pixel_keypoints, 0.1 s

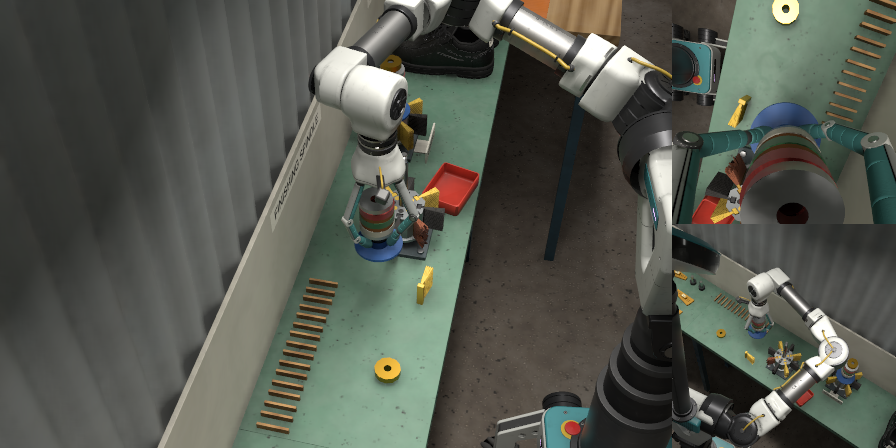R 73 21 1434, 5 70 71, -89 -29 35, 27, tips 0 -19 199, 18 10 199, -17 10 198. Camera 1195, -4 -70 -71

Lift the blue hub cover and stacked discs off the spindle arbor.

R534496505544575506527565503t500511497i485491495m514493495
